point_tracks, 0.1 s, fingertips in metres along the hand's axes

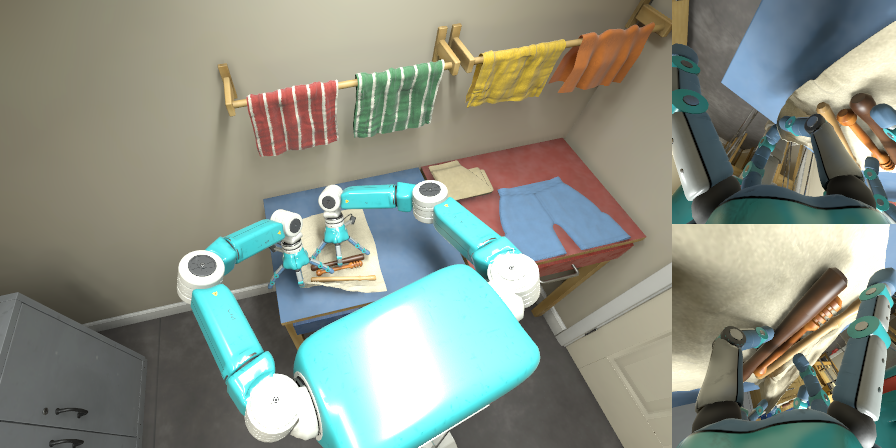R 11 116 1173, 11 91 40, 8 40 -92, 35, tips 0 -24 123, 95 0 110, 0 24 123, -94 0 110. L -106 178 1106, 15 85 51, -18 -48 86, 0, tips 0 3 120, 95 0 109, 0 -10 119, -97 0 107. Base. Camera 1868, -5 -56 -83
0: (334.0, 225.2, 1.125)
1: (337.6, 254.5, 1.198)
2: (339.0, 262.6, 1.148)
3 thumb: (0.000, -0.024, 0.123)
4 index: (0.095, 0.000, 0.110)
5 middle: (0.000, 0.024, 0.123)
6 ring: (-0.094, 0.000, 0.110)
10: (292.4, 249.3, 1.045)
11: (300.2, 278.8, 1.115)
12: (300.9, 282.8, 1.098)
13 thumb: (0.000, 0.003, 0.120)
14 index: (0.095, 0.000, 0.109)
15 middle: (0.000, -0.010, 0.119)
16 ring: (-0.097, 0.000, 0.107)
base: (0.000, 0.000, 0.000)

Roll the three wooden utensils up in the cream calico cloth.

0: (334.0, 225.1, 1.124)
1: (337.6, 254.4, 1.198)
2: (339.0, 262.6, 1.147)
4 index: (0.097, 0.000, 0.108)
5 middle: (0.000, 0.025, 0.123)
6 ring: (-0.096, 0.000, 0.108)
13 thumb: (0.000, -0.007, 0.113)
14 index: (0.097, 0.000, 0.107)
15 middle: (0.000, -0.002, 0.115)
16 ring: (-0.096, 0.000, 0.108)
